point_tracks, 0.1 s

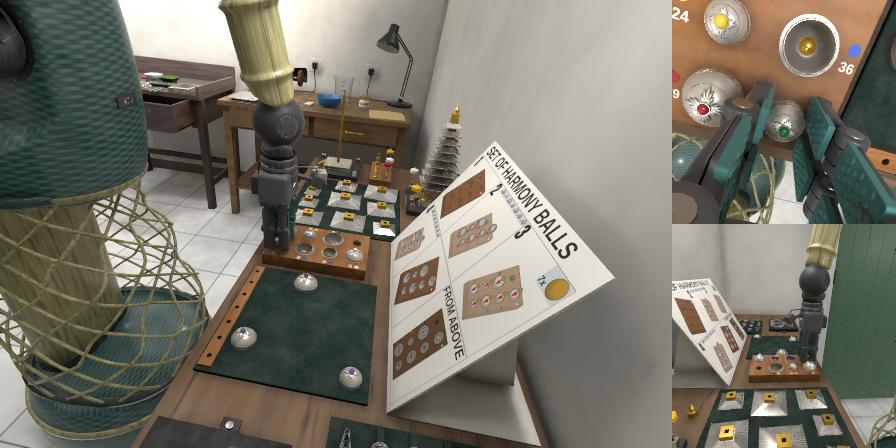R -115 24 675, -8 85 52, -15 50 -85, 26. Camera 429, 8 -85 -52
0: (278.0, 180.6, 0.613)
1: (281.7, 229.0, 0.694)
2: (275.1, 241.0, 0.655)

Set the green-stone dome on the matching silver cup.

0: (278.0, 181.5, 0.613)
1: (282.4, 228.4, 0.699)
2: (274.3, 243.1, 0.652)
